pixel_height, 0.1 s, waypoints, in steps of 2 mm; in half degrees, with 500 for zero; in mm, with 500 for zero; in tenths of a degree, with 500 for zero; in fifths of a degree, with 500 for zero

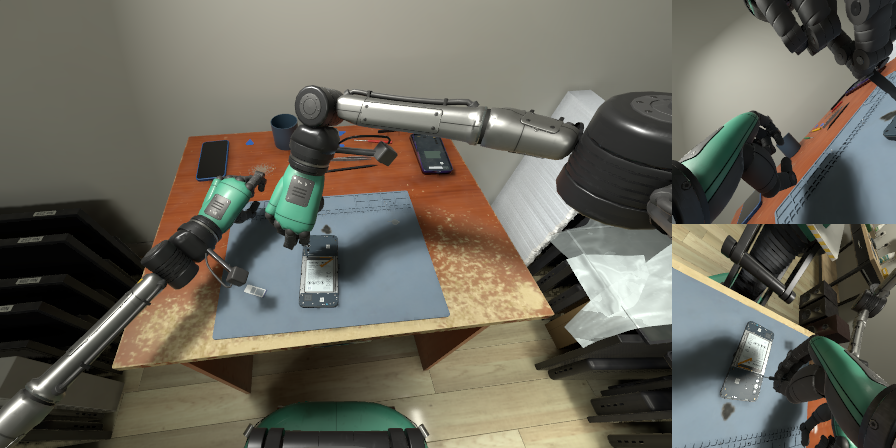R -59 414 291, -13 97 21, -29 17 -94, 0, tips 15 36 125, 21 47 122, 4 52 123, -9 33 67, -19 34 62. L -161 437 408, 24 63 74, -37 76 -53, 11, tips 17 -29 106, 18 -65 108, 7 -44 74, -10 -40 66, -21 -39 60. Base. Head 0 44. Camera 1259, 0 80 60, 100 0 0

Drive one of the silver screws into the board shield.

R302232423500498500501t500505499i500499499m500498500r500499501l501500500 L259194411500500500501t500501500i500500500m500500500r500500500l499500499 B501500500 E500500
